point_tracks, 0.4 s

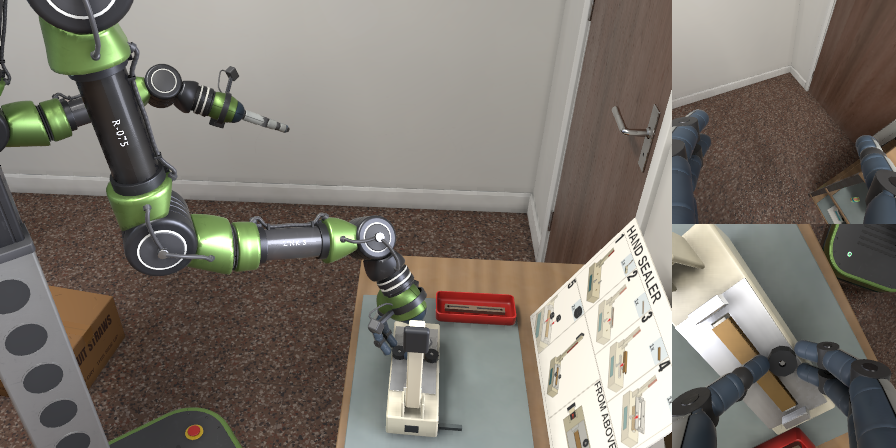R 114 226 1234, 1 80 60, -82 -34 47, 23, tips 0 -22 144, 12 18 146, -12 19 146. L -173 -234 1510, 54 7 84, 77 36 -52, 126, tips 0 75 145, 12 -74 147, -12 -74 147. Base. Camera 1010, -3 -80 -60
0: (401.0, 299.1, 1.162)
1: (408.1, 352.6, 1.224)
2: (387.8, 342.6, 1.244)
3: (0.000, -0.022, 0.144)
4: (0.012, 0.018, 0.146)
5: (-0.012, 0.019, 0.146)
10: (220.2, 105.9, 1.409)
11: (281.0, 126.8, 1.472)
12: (234.0, 108.4, 1.548)
13: (0.000, 0.075, 0.145)
14: (0.012, -0.074, 0.147)
15: (-0.012, -0.074, 0.147)
base: (0.000, 0.000, 0.000)

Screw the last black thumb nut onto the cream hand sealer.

0: (400.1, 298.1, 1.161)
1: (409.9, 345.9, 1.234)
2: (387.8, 347.6, 1.233)
3: (0.000, -0.019, 0.143)
10: (220.3, 106.0, 1.409)
11: (281.1, 126.8, 1.472)
12: (234.1, 108.5, 1.548)
